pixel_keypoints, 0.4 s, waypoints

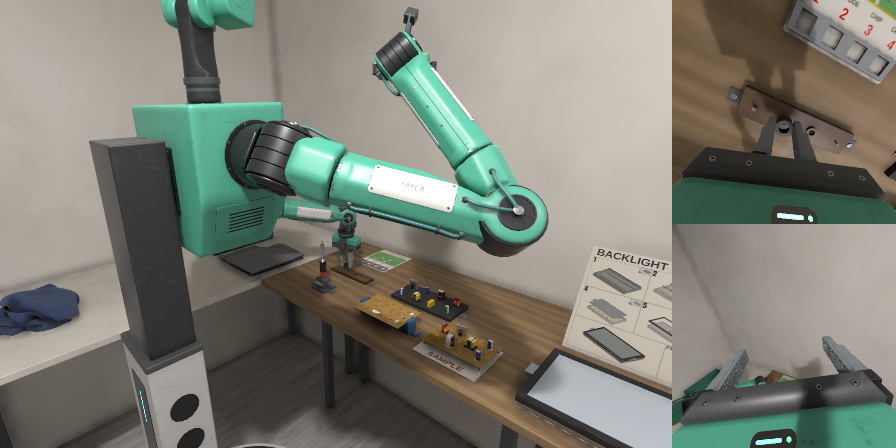R 170 -368 941, 24 -24 94, 97 5 -23, 110. L 45 163 1588, 3 95 31, 85 14 -51, 24. Base. Camera 690, -3 -95 -31

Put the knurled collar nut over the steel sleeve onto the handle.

R565262500542274500596271500 L499483446504526454498526442 B500500500
